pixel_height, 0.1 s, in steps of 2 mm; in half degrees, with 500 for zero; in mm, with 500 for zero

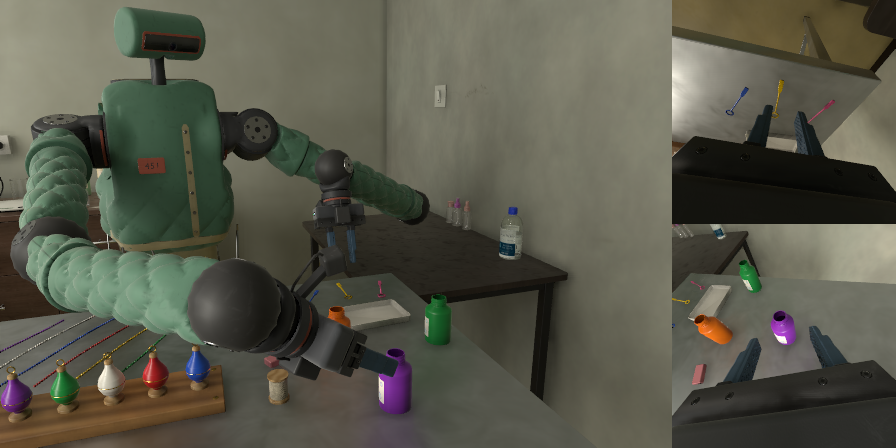R 28 304 537, 62 57 54, 66 -1 -75, 68. L 9 342 1031, 8 94 -33, 97 0 24, 32. Camera 1208, -1 25 97, 100 2 0

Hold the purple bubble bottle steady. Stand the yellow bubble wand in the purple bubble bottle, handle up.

R367366442499496502500 L340263426503500501500
